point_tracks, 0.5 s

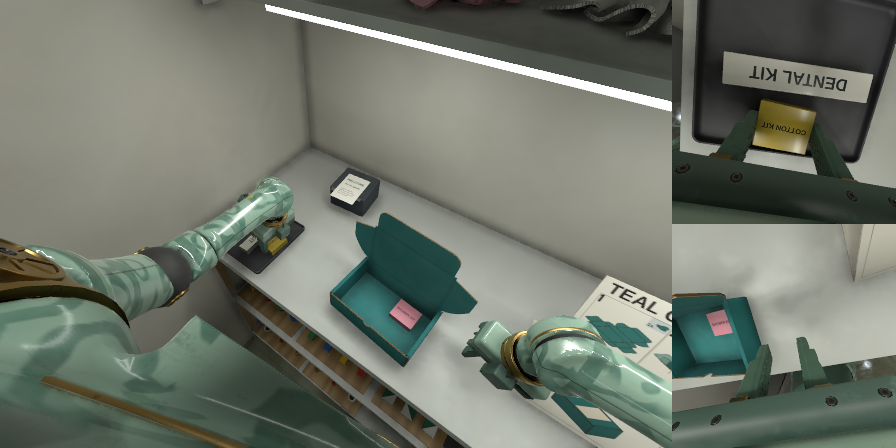R 259 247 543, -9 43 90, 71 66 -25, 30. L -176 48 844, -17 53 83, 63 -59 50, 59. Base. Camera 1550, 0 -65 -76
0: (519.9, 357.1, 0.436)
1: (465.9, 348.4, 0.550)
2: (488.6, 369.9, 0.537)
10: (272.4, 216.9, 0.744)
11: (282.7, 231.5, 0.864)
12: (262.1, 248.7, 0.825)
base: (0.000, 0.000, 0.000)

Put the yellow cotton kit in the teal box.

10: (290.4, 216.9, 0.673)
11: (306.8, 235.0, 0.787)
12: (279.2, 246.0, 0.766)
